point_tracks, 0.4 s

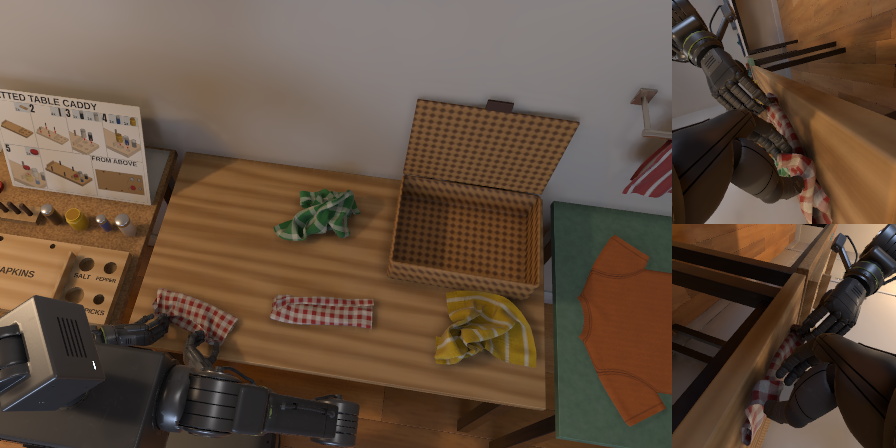R -322 300 1405, 28 -48 83, -94 -31 14, 26, tips 13 20 104, 17 59 105, 3 58 105, -10 60 102, -23 61 92. L -459 247 1430, 34 -47 82, -92 -34 18, 27, tips 13 -20 104, 17 -59 105, 3 -59 105, -10 -59 102, -23 -61 92. Base. Camera 1420, 1 -45 -89
0: (183.5, 375.7, 1.306)
1: (215.9, 345.0, 1.402)
2: (199.2, 338.8, 1.409)
3: (0.013, 0.020, 0.104)
4: (0.017, 0.059, 0.105)
5: (0.003, 0.058, 0.105)
6: (-0.010, 0.060, 0.102)
7: (-0.023, 0.061, 0.092)
10: (126.3, 349.7, 1.332)
11: (148.6, 315.8, 1.434)
12: (164.3, 322.7, 1.425)
13: (0.013, -0.020, 0.104)
14: (0.017, -0.059, 0.105)
15: (0.003, -0.059, 0.105)
16: (-0.010, -0.059, 0.102)
17: (-0.023, -0.061, 0.092)
base: (0.000, 0.000, 0.000)

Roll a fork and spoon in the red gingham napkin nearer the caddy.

0: (185.9, 372.4, 1.269)
1: (216.5, 348.4, 1.378)
2: (199.3, 342.2, 1.383)
7: (-0.024, 0.060, 0.093)
10: (117.5, 345.0, 1.294)
11: (141.7, 318.9, 1.408)
12: (157.4, 326.1, 1.398)
13: (0.013, -0.019, 0.105)
14: (0.018, -0.060, 0.105)
17: (-0.023, -0.060, 0.092)
